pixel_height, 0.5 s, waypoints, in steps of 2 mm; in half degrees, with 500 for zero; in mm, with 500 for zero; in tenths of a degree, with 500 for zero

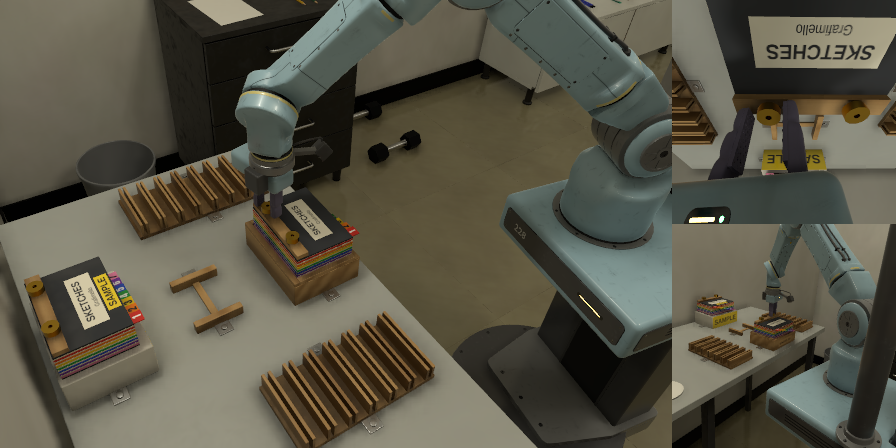R -73 630 724, 0 100 0, 72 0 -69, 31. Base. Camera 1507, 3 67 74, 100 -5 0

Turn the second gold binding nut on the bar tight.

R275201439500371500500 B500500500
